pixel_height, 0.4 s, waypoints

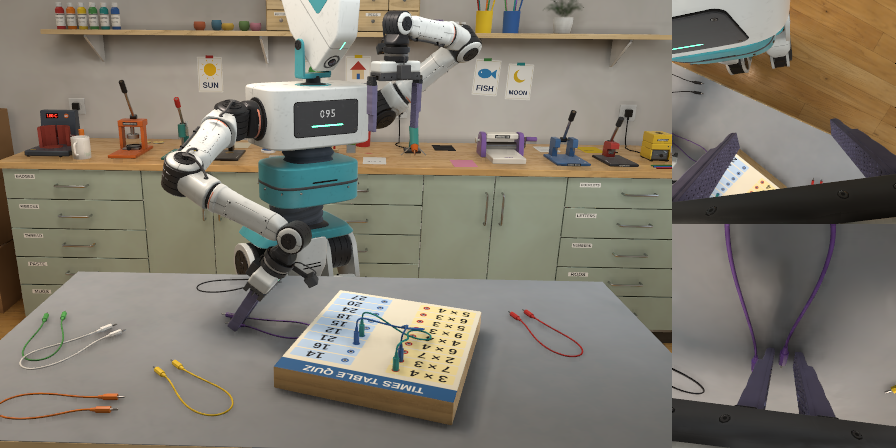R -220 643 1282, -52 84 15, -27 0 -96, 27. L 156 247 1650, 0 100 0, 85 0 53, 128. Base. Camera 660, 0 30 95, 100 -1 0

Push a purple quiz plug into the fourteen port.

R237321014500500500473 L393124412 B500500500
